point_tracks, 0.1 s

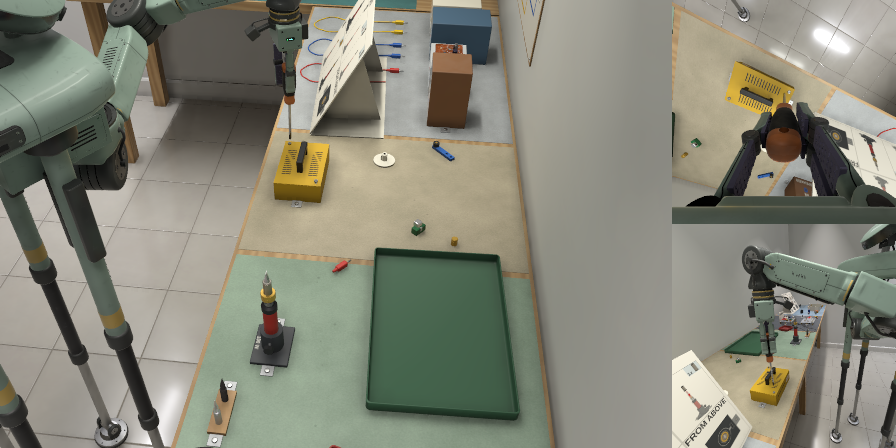R -108 -322 1544, -1 74 68, -31 -64 70, 30. Base. Camera 1038, 0 -74 -67
0: (284.3, 29.3, 1.463)
1: (289.7, 84.7, 1.526)
2: (283.7, 73.5, 1.561)
base: (0.000, 0.000, 0.000)

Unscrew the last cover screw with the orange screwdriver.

0: (283.8, 29.4, 1.463)
1: (287.4, 81.4, 1.537)
2: (285.1, 77.0, 1.551)
